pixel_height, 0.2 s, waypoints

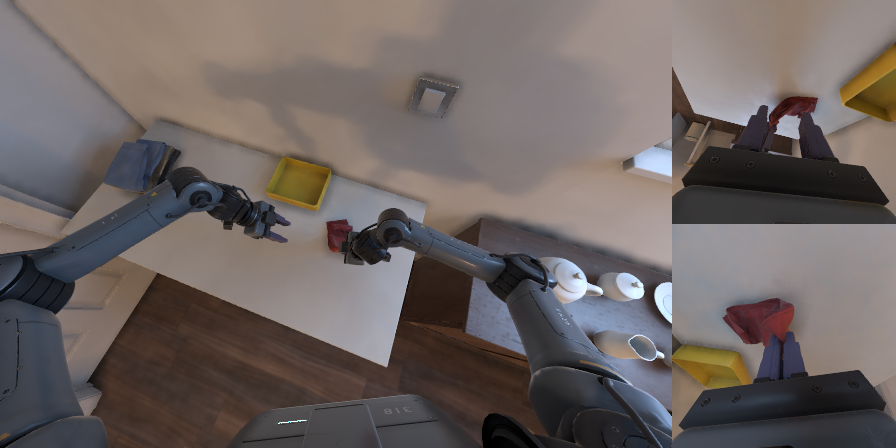R 32 741 194, -26 94 22, -10 20 -98, 8. L -164 660 230, 50 87 -5, 9 0 100, 45. Base. Head -5 69. Camera 825, 0 93 36, 100 0 0

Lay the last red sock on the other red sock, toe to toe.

R344245092494493501499 L282231165500500500500 B500500500
